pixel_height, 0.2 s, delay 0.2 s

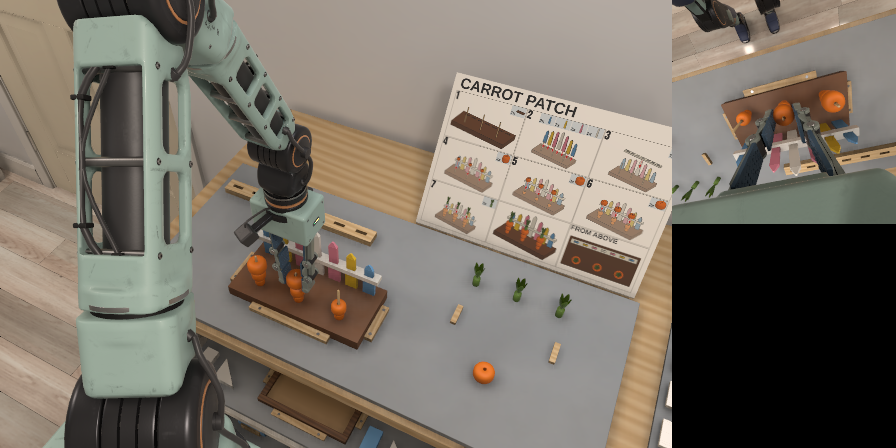R -91 808 633, 0 100 -1, -88 1 47, 32. Base. Camera 912, -2 73 68, 100 3 0

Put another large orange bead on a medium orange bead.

R295277095501500500495 B500500500
